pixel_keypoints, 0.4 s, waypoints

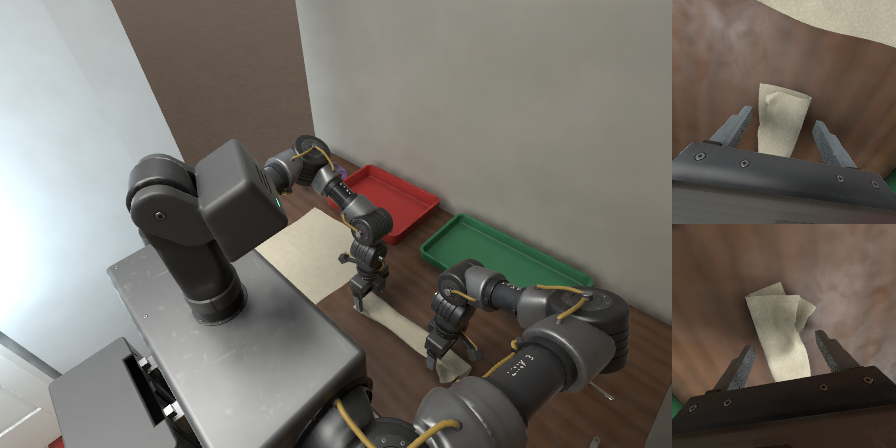R 275 333 919, 9 73 68, -73 51 -45, 84. L 103 219 1061, 9 72 69, 73 -52 45, 85. Base. Camera 1755, -9 -72 -68

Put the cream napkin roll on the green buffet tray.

R609662520615678518591717519 L532578518545599516522631517 B500500500
